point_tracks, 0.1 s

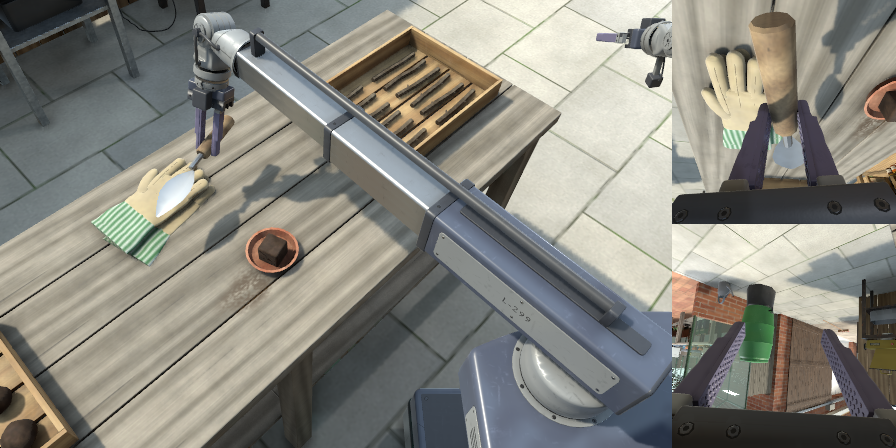R 651 -426 1248, -3 -35 94, -100 -1 -4, 80. L -264 -159 1123, -19 80 57, 91 36 -21, 25. Camera 1761, 4 -57 -82
0: (649.6, 38.2, 1.136)
1: (641.1, 37.2, 1.250)
2: (598.2, 36.2, 1.246)
10: (210.2, 91.0, 1.055)
11: (216.3, 149.4, 1.118)
12: (197.4, 142.0, 1.128)

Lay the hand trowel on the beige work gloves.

0: (649.7, 38.3, 1.136)
1: (641.1, 37.3, 1.250)
2: (598.3, 36.2, 1.246)
10: (182.8, 94.3, 1.045)
11: (185.0, 151.3, 1.109)
12: (176.4, 148.0, 1.114)
